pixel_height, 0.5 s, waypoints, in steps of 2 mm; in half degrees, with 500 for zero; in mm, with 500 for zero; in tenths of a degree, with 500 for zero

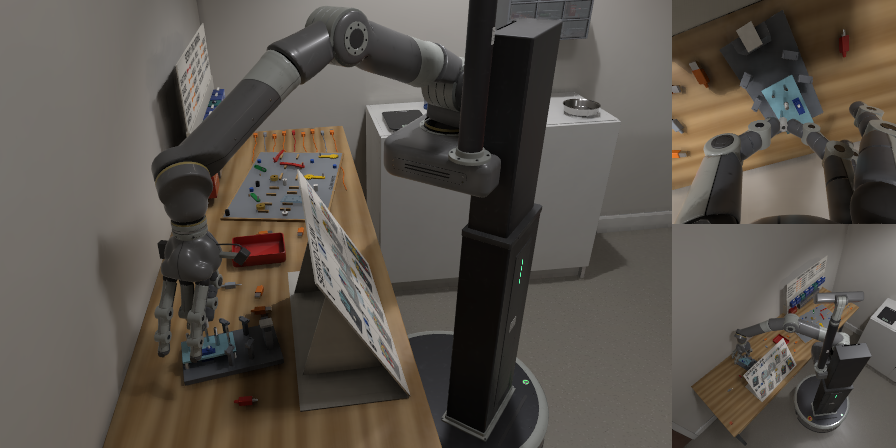R -271 656 817, -2 100 -6, -23 -6 -97, 7, tips 0 -17 176, 30 94 176, 0 13 178, -30 94 176. Base. Camera 1611, -2 50 87, 100 4 0

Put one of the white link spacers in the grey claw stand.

R203317475500501500493t500509497i500500500m500486494r500500500
